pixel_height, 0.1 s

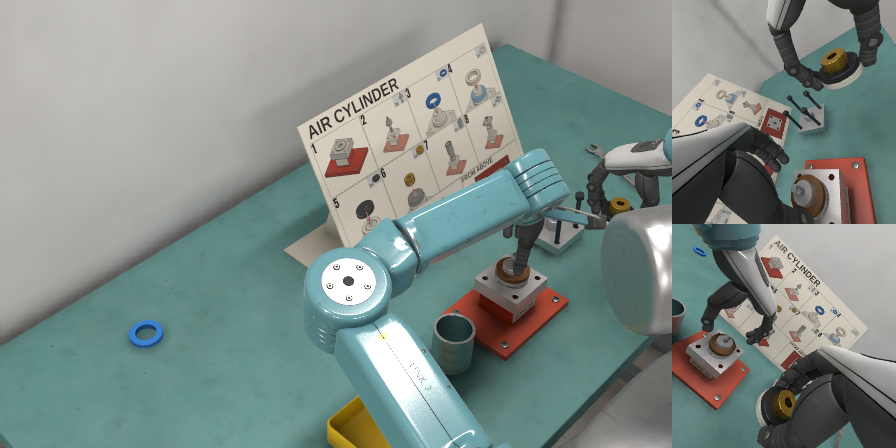R 401 833 977, 0 100 0, -70 0 72, 42, tips 15 18 125, 24 75 126, 6 75 126. L 260 874 949, -1 100 -1, -9 -1 -100, 60, tips 15 -10 125, 21 -85 125, 4 -85 125. Base. Camera 1005, 0 66 75, 100 0 0

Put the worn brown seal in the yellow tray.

R617211173500500500485t501513498i499493499m500494499 L514258109500500499499t500500500i500499501m500500500
